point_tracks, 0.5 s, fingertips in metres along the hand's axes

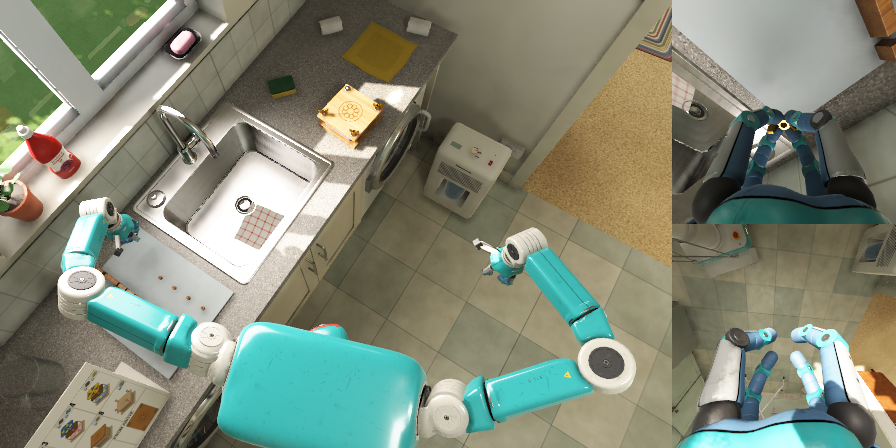R 440 125 1232, 3 35 94, 95 -29 8, 26, tips 0 -20 123, 20 0 123, 0 20 123, -20 0 123. L -647 39 1440, 2 35 94, -52 81 -29, 8, tips 0 11 122, 11 0 122, 0 -11 122, -11 0 123. Base. Camera 1438, -3 -35 -93
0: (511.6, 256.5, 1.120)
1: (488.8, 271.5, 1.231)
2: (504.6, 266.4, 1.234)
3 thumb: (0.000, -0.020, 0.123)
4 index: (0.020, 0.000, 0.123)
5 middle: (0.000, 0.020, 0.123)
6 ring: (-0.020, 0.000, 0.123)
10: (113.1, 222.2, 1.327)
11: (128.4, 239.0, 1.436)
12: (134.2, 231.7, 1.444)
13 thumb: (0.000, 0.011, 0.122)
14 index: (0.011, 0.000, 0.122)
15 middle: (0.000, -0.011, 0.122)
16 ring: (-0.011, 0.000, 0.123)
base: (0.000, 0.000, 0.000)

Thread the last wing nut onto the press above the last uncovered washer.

0: (511.6, 256.5, 1.120)
1: (488.7, 271.5, 1.231)
2: (504.6, 266.4, 1.234)
10: (130.6, 204.3, 1.226)
11: (145.8, 221.8, 1.337)
12: (151.7, 217.9, 1.340)
13 thumb: (0.000, -0.004, 0.113)
14 index: (-0.010, 0.000, 0.109)
15 middle: (0.000, 0.011, 0.108)
16 ring: (0.011, 0.000, 0.108)
